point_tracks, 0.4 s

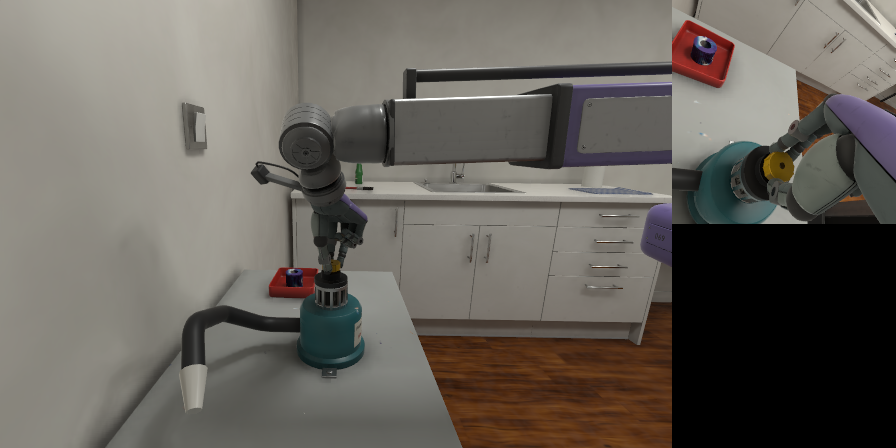R -9 66 560, -4 98 19, 44 -16 89, 21, tips 10 29 121, 25 64 123, 6 66 123, -8 29 64, -17 31 56. Base. Camera 361, 1 -97 -23
0: (332.1, 191.5, 0.538)
1: (324.0, 264.5, 0.542)
2: (334.8, 258.3, 0.579)
3: (0.010, 0.029, 0.121)
4: (0.025, 0.064, 0.123)
5: (0.006, 0.066, 0.123)
6: (-0.008, 0.029, 0.064)
7: (-0.017, 0.031, 0.056)
base: (0.000, 0.000, 0.000)

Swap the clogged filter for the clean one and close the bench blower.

0: (332.1, 191.1, 0.537)
1: (326.6, 263.1, 0.548)
2: (333.5, 259.2, 0.571)
3: (0.020, 0.046, 0.116)
4: (0.023, 0.054, 0.121)
5: (0.006, 0.057, 0.120)
6: (-0.008, 0.029, 0.062)
7: (-0.017, 0.031, 0.057)
